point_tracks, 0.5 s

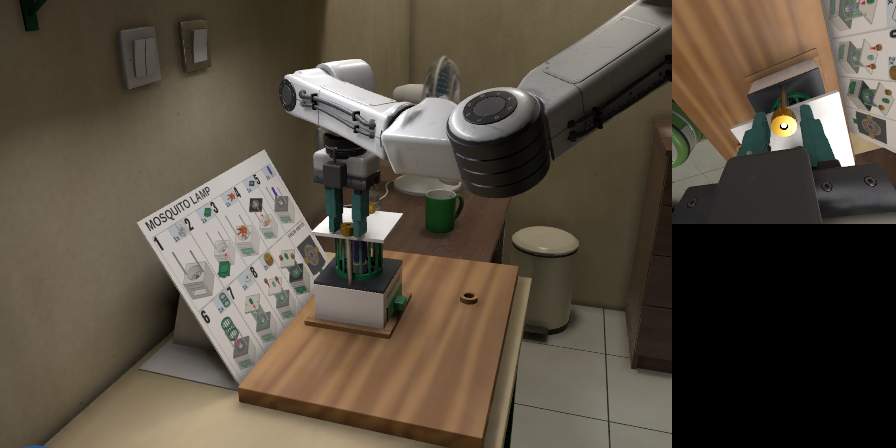R 19 2 1025, 3 93 37, -86 -17 49, 35. Base. Camera 1359, -3 -93 -37
0: (345.3, 152.8, 0.980)
1: (361.7, 227.3, 1.011)
2: (332.6, 221.5, 1.038)
base: (0.000, 0.000, 0.000)

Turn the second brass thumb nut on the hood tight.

0: (345.4, 152.7, 0.980)
1: (356.6, 225.4, 1.019)
2: (337.4, 223.3, 1.030)
